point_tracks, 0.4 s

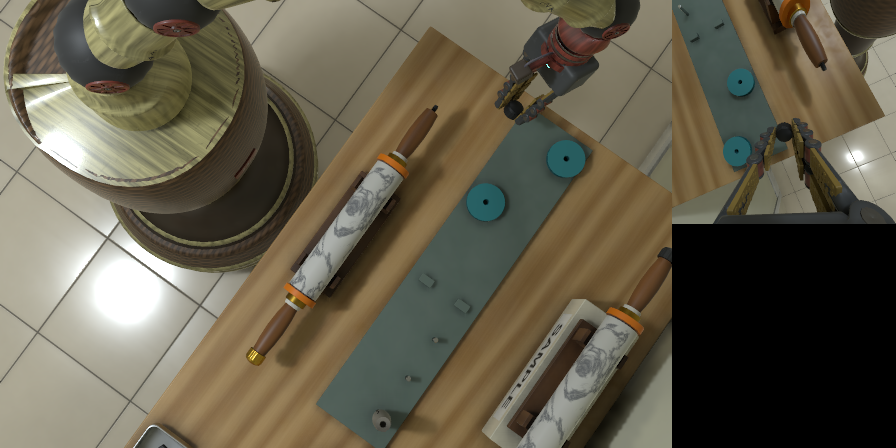R 285 -185 1291, -19 32 93, -53 -83 18, 26. Base. Camera 1352, -1 -9 -100
0: (550.3, 66.2, 1.179)
1: (525.6, 116.1, 1.287)
2: (509.0, 92.7, 1.295)
base: (0.000, 0.000, 0.000)

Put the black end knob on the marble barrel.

0: (549.5, 37.4, 1.200)
1: (513.2, 98.2, 1.290)
2: (497.2, 80.5, 1.297)
